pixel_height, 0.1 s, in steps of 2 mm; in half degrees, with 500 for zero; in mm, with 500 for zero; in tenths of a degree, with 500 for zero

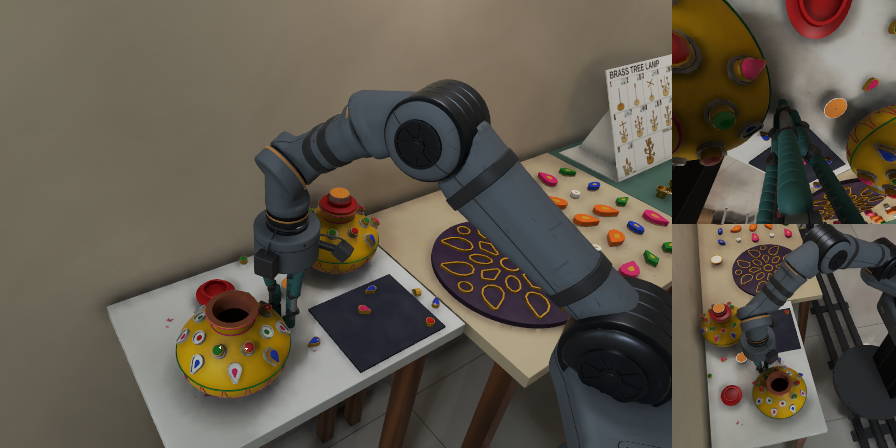R -40 644 609, 0 100 1, -58 -1 82, 15. Base. Camera 1426, 4 59 81, 100 -7 0

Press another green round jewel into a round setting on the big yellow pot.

R287306402502493504486 B500500500
